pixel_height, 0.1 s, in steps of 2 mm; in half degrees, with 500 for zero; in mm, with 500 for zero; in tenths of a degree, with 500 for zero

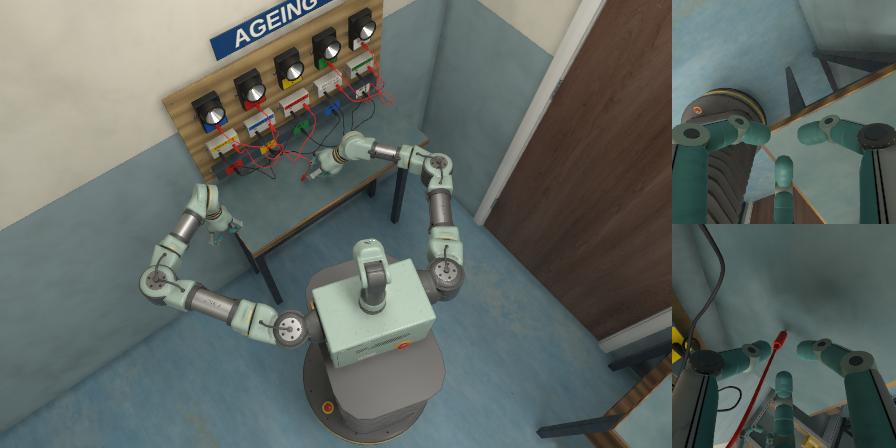R -131 1431 936, -63 77 8, 28 32 -90, 30, tips 0 -23 146, 20 12 147, -20 11 147. L -422 1399 681, 0 100 1, -59 -1 80, 29, tips 0 22 132, 19 -11 133, -20 -12 132. Base. Camera 2298, -3 89 45, 100 3 0

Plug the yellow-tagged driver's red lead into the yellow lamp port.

R308174425500500499499t500500500i500500500m500500500 L224232450500500500499t500499500i500500500m500500500 B500500500
